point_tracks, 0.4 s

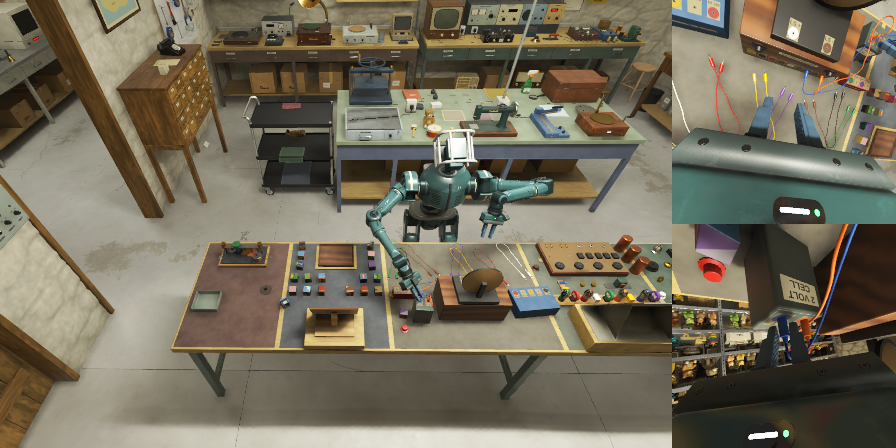R 425 373 1806, 49 87 5, 76 -46 46, 16. L 792 61 1871, -17 92 35, -98 -13 -13, 31. Base. Camera 2500, -2 -71 -71
0: (407.2, 275.9, 1.800)
1: (416.2, 298.3, 1.798)
2: (420.8, 294.4, 1.814)
10: (492.7, 213.3, 1.828)
11: (480.9, 233.9, 1.867)
12: (489.9, 235.1, 1.874)
base: (0.000, 0.000, 0.000)

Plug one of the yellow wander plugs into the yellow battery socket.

0: (407.0, 275.5, 1.800)
1: (415.6, 298.2, 1.796)
2: (421.0, 293.6, 1.816)
10: (492.6, 213.5, 1.830)
11: (480.7, 234.1, 1.869)
12: (489.7, 235.3, 1.876)
